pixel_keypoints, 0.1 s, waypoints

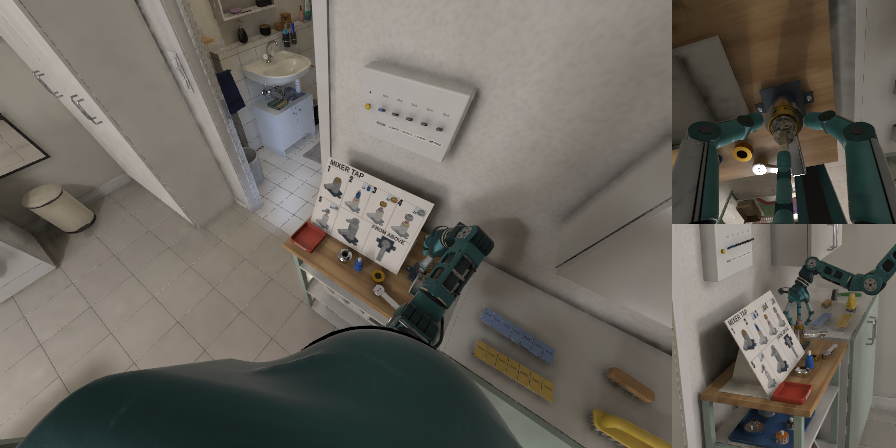R 320 127 798, 0 60 80, 19 79 -59, 55, tips 0 -36 152, 31 18 152, -31 18 152. Base. Camera 1712, 0 -60 -80

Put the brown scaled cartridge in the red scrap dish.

R606527499588542496597567504t500504500i496498500m504498500 B500500500
